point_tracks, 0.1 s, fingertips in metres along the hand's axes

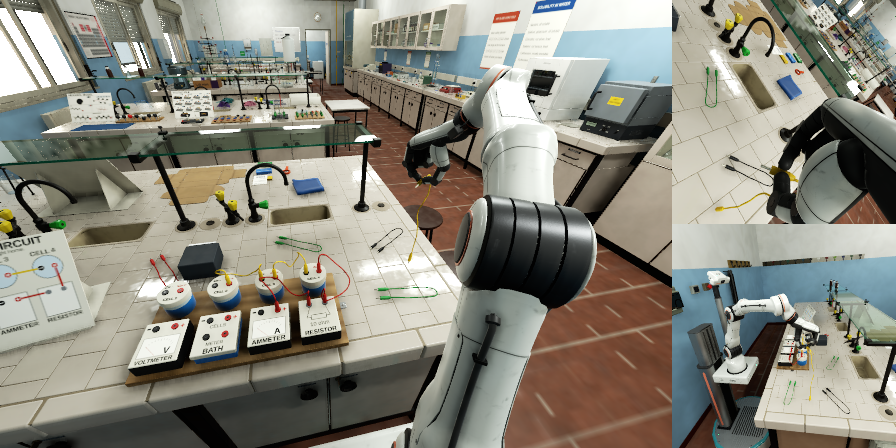R 256 -127 747, 8 76 64, -61 -47 64, 0, tips 25 50 155, 27 76 157, 9 64 89, -14 61 79, -31 59 72. Base. Camera 1599, 0 -81 -59
0: (426.8, 141.9, 0.670)
1: (423.1, 182.0, 0.741)
2: (417.6, 179.5, 0.754)
3 thumb: (0.025, 0.050, 0.155)
4 index: (0.027, 0.076, 0.157)
5 middle: (0.009, 0.064, 0.089)
6 ring: (-0.014, 0.061, 0.079)
7 little: (-0.031, 0.059, 0.072)
base: (0.000, 0.000, 0.000)

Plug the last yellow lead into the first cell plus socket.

0: (446.3, 142.4, 0.619)
1: (438.3, 186.4, 0.686)
2: (432.3, 183.6, 0.699)
3 thumb: (0.026, 0.059, 0.151)
4 index: (0.028, 0.068, 0.152)
6 ring: (-0.015, 0.061, 0.079)
7 little: (-0.030, 0.059, 0.073)
